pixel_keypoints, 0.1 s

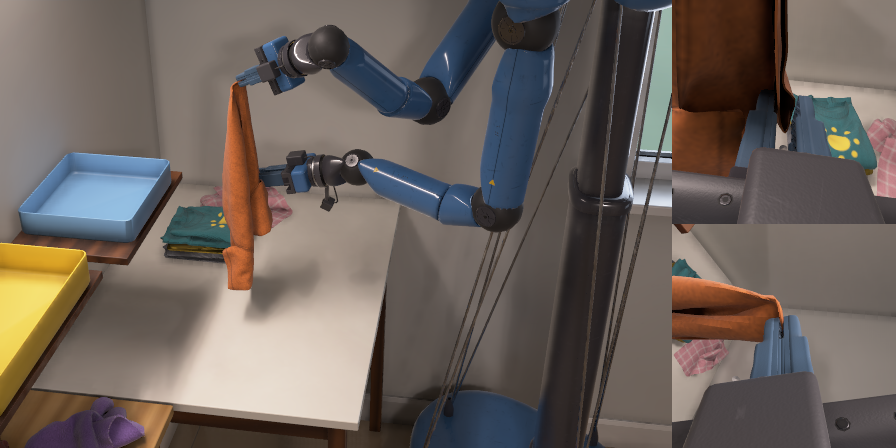R -177 -285 1854, -73 15 66, -39 -89 -23, 2. L -164 -100 2030, -94 7 34, 26 -49 83, 16. Base. Camera 1232, 0 -86 -51

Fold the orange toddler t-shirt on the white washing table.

R452258500411288500408276500 L475421500425424498420434502
